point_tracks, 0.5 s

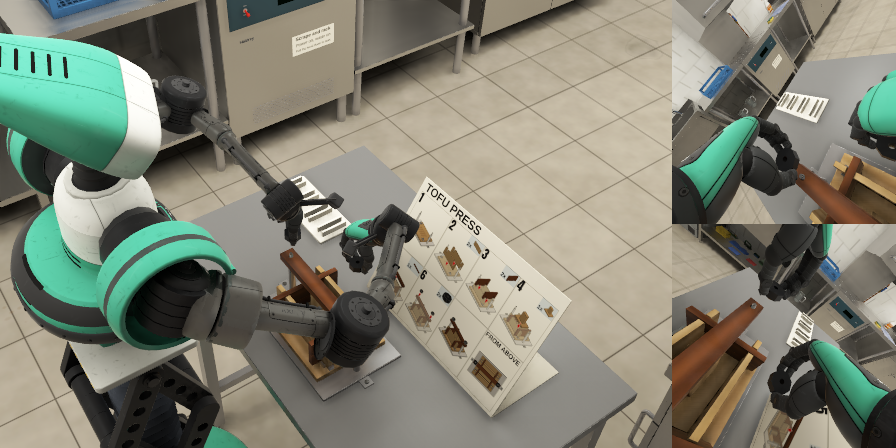R 49 83 1736, 0 71 70, -57 -58 59, 29, tips 15 25 124, 24 69 125, 6 68 125, -10 43 56, -22 42 50. L -92 17 1717, 0 71 71, 5 71 -70, 30, tips 15 -24 124, 24 -68 125, 6 -68 125, -10 -43 55, -22 -42 51. Base. Camera 1409, 1 -71 -70
0: (358.7, 221.7, 1.652)
1: (364.1, 268.2, 1.722)
2: (350.9, 254.4, 1.751)
3: (0.015, 0.025, 0.124)
4: (0.024, 0.069, 0.125)
5: (0.006, 0.068, 0.125)
6: (-0.010, 0.043, 0.056)
7: (-0.022, 0.042, 0.050)
10: (290.1, 189.7, 1.632)
11: (292.4, 239.2, 1.700)
12: (292.0, 222.7, 1.735)
13: (0.015, -0.024, 0.124)
14: (0.024, -0.068, 0.125)
15: (0.006, -0.068, 0.125)
16: (-0.010, -0.043, 0.055)
17: (-0.022, -0.042, 0.051)
base: (0.000, 0.000, 0.000)

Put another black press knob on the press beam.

0: (359.0, 230.2, 1.603)
1: (364.5, 274.0, 1.680)
2: (350.8, 267.2, 1.694)
3: (0.016, 0.042, 0.120)
4: (0.022, 0.061, 0.123)
5: (0.006, 0.060, 0.123)
7: (-0.021, 0.042, 0.051)
10: (287.0, 198.7, 1.624)
11: (289.1, 245.9, 1.696)
12: (288.6, 234.2, 1.721)
13: (0.016, -0.041, 0.120)
14: (0.023, -0.060, 0.123)
15: (0.006, -0.060, 0.122)
